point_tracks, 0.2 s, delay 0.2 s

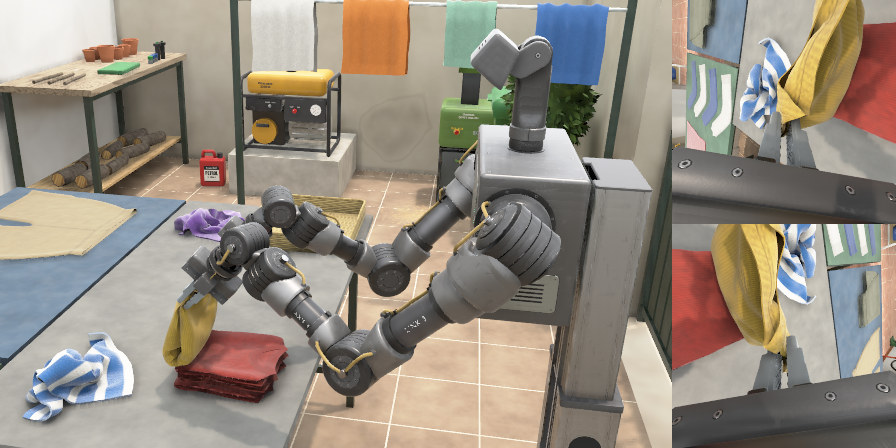R -269 103 1619, -69 68 25, -72 -69 -13, 8. L -309 157 1487, -64 58 50, 72 69 13, 8. Base. Camera 923, 1 -93 -37
0: (250.8, 232.8, 1.590)
1: (220.0, 272.9, 1.621)
2: (210.8, 264.4, 1.617)
10: (218.4, 267.3, 1.427)
11: (190.8, 303.5, 1.489)
12: (180.7, 294.3, 1.485)
base: (0.000, 0.000, 0.000)

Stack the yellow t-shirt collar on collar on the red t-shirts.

0: (254.9, 238.4, 1.594)
1: (222.8, 277.2, 1.625)
2: (214.3, 269.0, 1.621)
10: (224.3, 273.8, 1.430)
11: (195.4, 308.8, 1.492)
12: (185.5, 299.5, 1.488)
